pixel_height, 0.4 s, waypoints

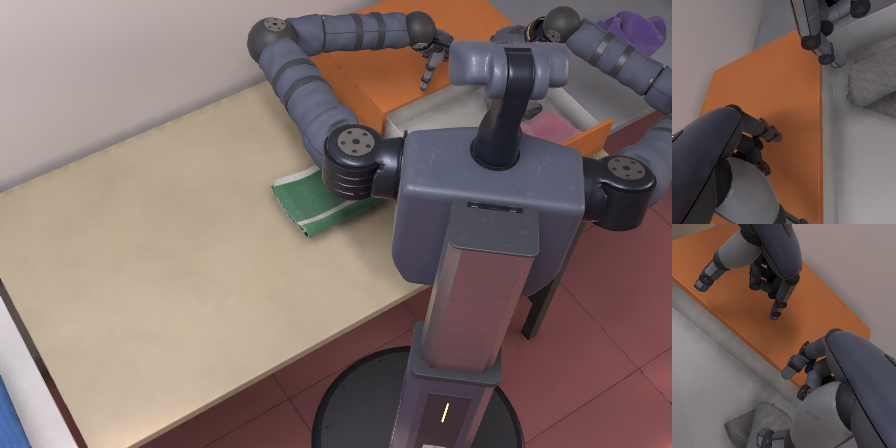R 424 1419 1475, 0 100 0, -65 0 76, 34, tips 15 13 125, 15 81 126, 6 43 75, -10 40 67, -21 39 60. L 286 1454 1504, 1 100 1, -50 1 -86, 62, tips 15 6 125, 15 -99 126, 6 -44 74, -10 -40 66, -22 -39 59. Base. Camera 1615, 4 80 59, 100 -4 0

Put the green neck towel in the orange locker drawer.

R438046212501490500501t500500500i500500500m500500500r500500500l500500500 L366062203499458500501t500500500i500500500m500501500r499500500l501500500 B500500500
